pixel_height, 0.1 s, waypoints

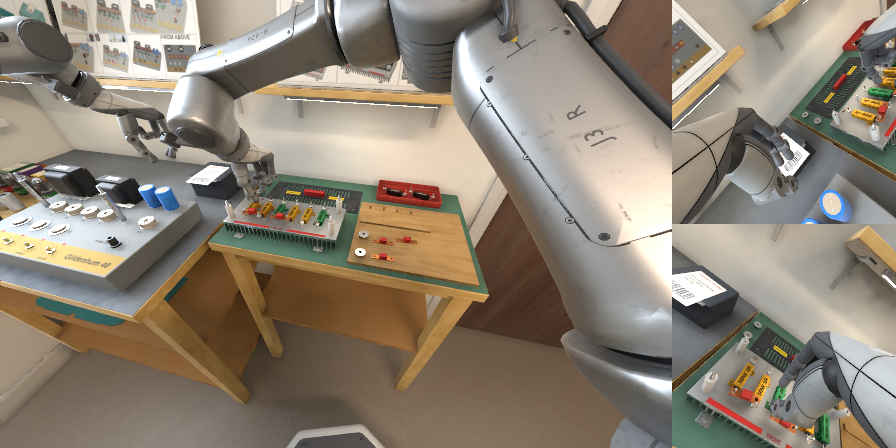R -188 301 465, 0 100 1, 23 -1 97, 9, tips 16 33 134, 16 69 136, 7 47 80, -11 44 72. L -431 233 531, 0 100 0, -55 0 -84, 21, tips 15 -32 134, 26 -69 136, 7 -70 135, -11 -44 71. Base. Head -5 41. Camera 421, 0 65 76, 100 0 0

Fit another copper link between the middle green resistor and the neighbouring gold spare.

R293193127499500500499t500500500i500500500m500500500r500500498 L160153189500500500501t500500500i500501500m499500500r500500499 B500500500 E503500
